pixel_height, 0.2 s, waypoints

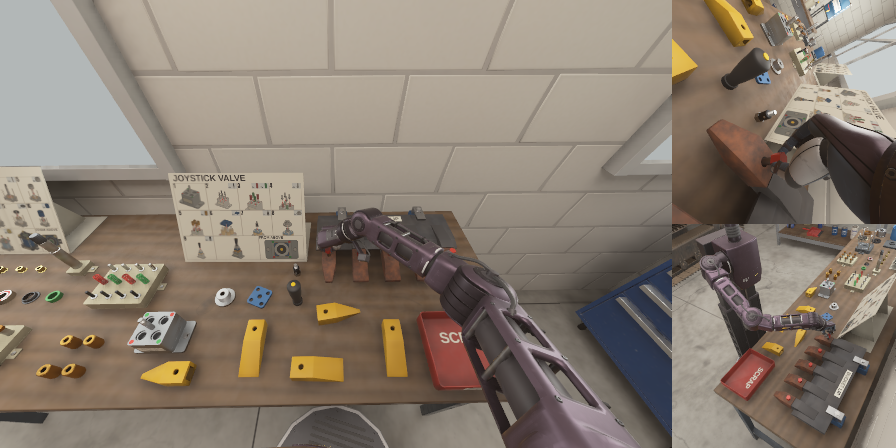R -23 551 428, 0 94 34, -100 0 -1, 2, tips 14 31 103, 13 53 105, 5 38 53, -8 34 48, -18 34 44. Base. Camera 651, 0 71 70, 100 0 0

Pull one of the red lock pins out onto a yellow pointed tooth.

R327247109500500500498t506539473i510457468m500500500r500500500l501500501 B501500500
